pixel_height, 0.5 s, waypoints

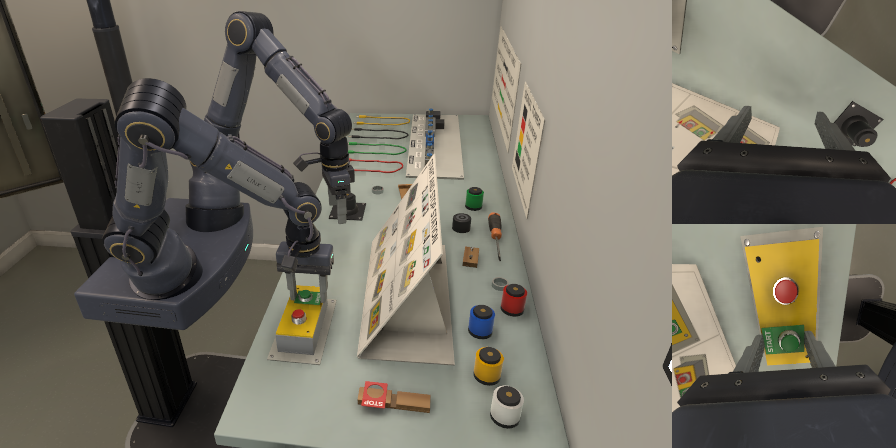R -90 699 857, 0 100 0, -99 0 17, 55. L -25 648 1131, 0 100 0, -23 0 97, 88. Base. Camera 769, -2 52 85, 100 4 0

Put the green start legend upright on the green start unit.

R308295066501500500494 L336209120500499500500
